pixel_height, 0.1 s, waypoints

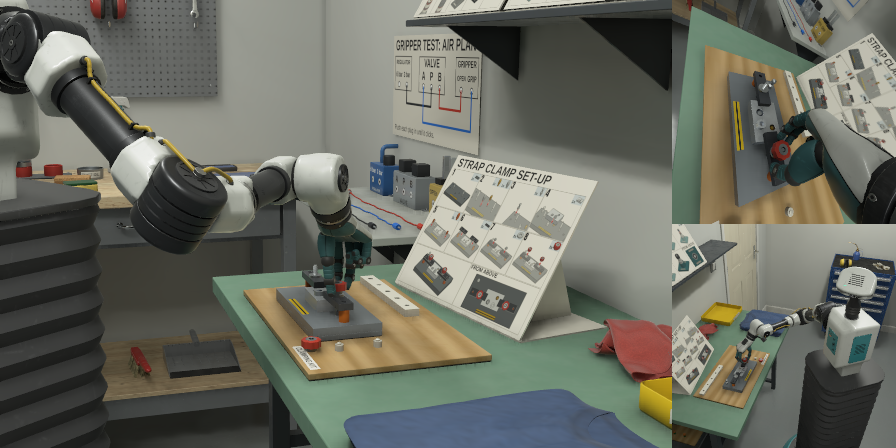R 3 389 1457, 0 100 -1, 35 1 94, 36, tips 15 21 125, 24 72 125, 6 72 126, -10 40 66, -22 39 60. Base. Camera 481, 0 19 98, 100 0 0

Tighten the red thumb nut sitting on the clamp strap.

R336282092501406501499t500500500i500500500m500501500r500500500l501500499 B500500500
